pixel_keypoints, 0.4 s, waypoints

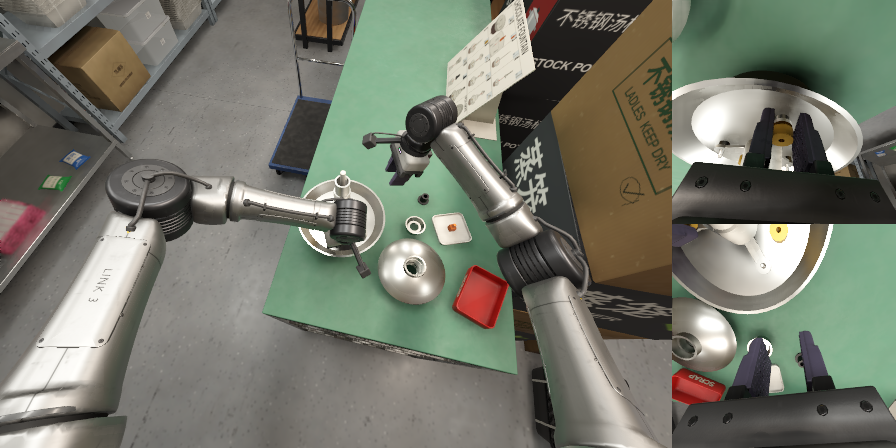R 152 -126 645, -19 45 87, -14 -89 42, 33. L 17 40 675, -5 26 96, -97 21 -11, 22. Base. Camera 716, 0 -43 -90

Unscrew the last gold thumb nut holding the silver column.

R580373500 L519494513507522502510513506 B500500500
